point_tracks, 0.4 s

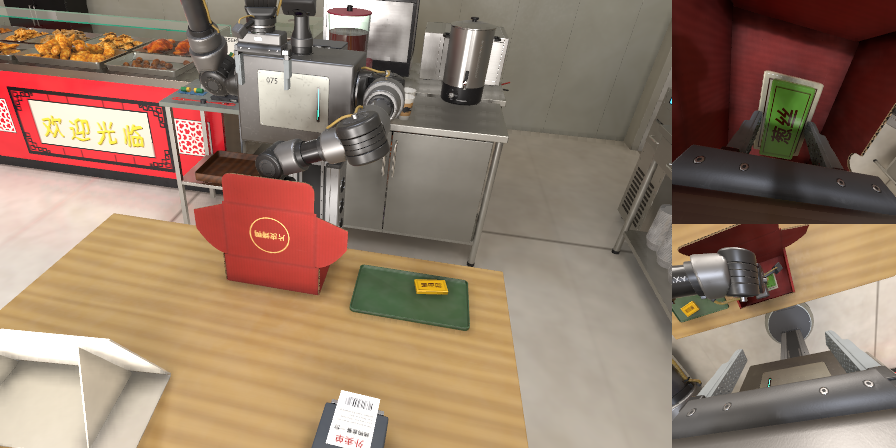R -179 -354 1180, -4 84 54, -97 -17 19, 110. L -153 82 1315, -3 84 54, 21 -53 82, 60. Base. Camera 836, 4 -84 -54
0: (260.9, 29.8, 1.115)
1: (287.9, 83.7, 1.167)
2: (239.0, 78.1, 1.193)
10: (278.6, 216.1, 1.250)
11: (284.2, 244.5, 1.348)
12: (275.5, 261.2, 1.282)
base: (0.000, 0.000, 0.000)

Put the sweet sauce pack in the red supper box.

0: (260.9, 29.8, 1.115)
1: (288.0, 83.8, 1.167)
2: (239.0, 78.1, 1.192)
10: (280.3, 204.8, 1.230)
11: (285.8, 234.5, 1.328)
12: (277.1, 250.8, 1.262)
